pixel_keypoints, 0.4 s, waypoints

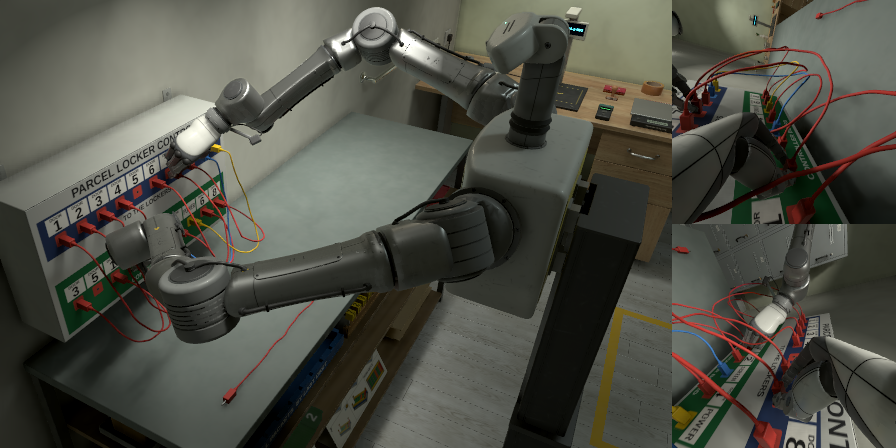R -375 -124 1391, -60 47 64, -45 46 -76, 0, tips 17 40 133, 17 65 135, 7 49 68, -11 46 61. L -455 91 1365, -58 45 68, -47 50 -72, 1, tips 17 -38 134, 18 -63 136, 7 -49 68, -11 -46 60. Base. Camera 1028, 3 -83 -56

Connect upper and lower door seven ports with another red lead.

R358376509338416509333421509t506536481i508463479m500500500r500500499 L315524506295559507299555504t505461480i507539477m500500499r500500500 B500499500
